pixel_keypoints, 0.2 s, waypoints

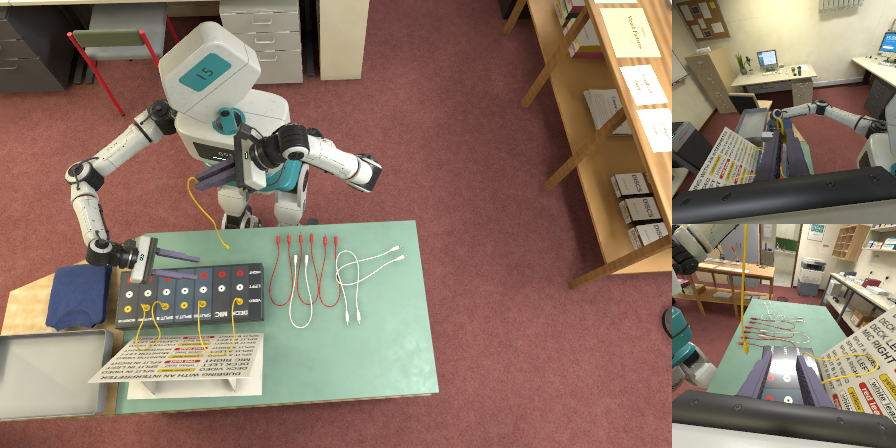R -430 135 1335, 85 22 47, -4 93 -37, 44. L -313 -98 1032, -87 29 40, -14 -92 36, 11. Base. Camera 1507, 2 -37 -93

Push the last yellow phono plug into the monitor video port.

R317554500 L406410500366431498366442502 B500500500
